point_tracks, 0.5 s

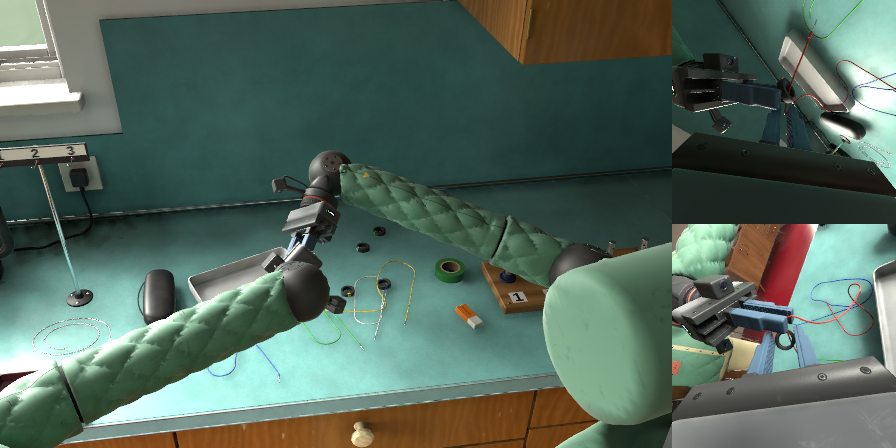R -78 79 1224, -33 85 -41, -59 15 79, 28. L -99 76 1210, -22 -12 97, -67 74 -6, 10. Camera 889, -2 -83 -56
0: (314.7, 210.9, 1.274)
1: (299.1, 265.5, 1.205)
2: (284.7, 268.2, 1.243)
10: (290.0, 279.2, 1.094)
11: (273.5, 272.0, 1.209)
12: (284.8, 259.4, 1.211)

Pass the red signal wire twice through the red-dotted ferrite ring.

0: (314.8, 210.9, 1.274)
1: (297.7, 265.8, 1.209)
2: (286.2, 268.0, 1.239)
10: (295.1, 284.0, 1.058)
11: (277.5, 276.8, 1.173)
12: (289.2, 263.8, 1.175)
